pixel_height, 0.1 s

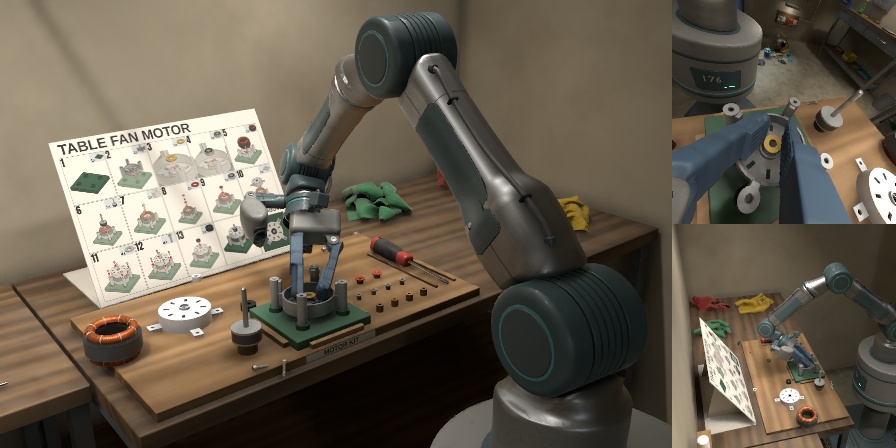R -63 508 1063, 0 57 -82, -99 -9 -6, 19. Base. Camera 579, -1 35 94, 100 2 0

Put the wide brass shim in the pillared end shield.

R302291071500500500515 B500500500
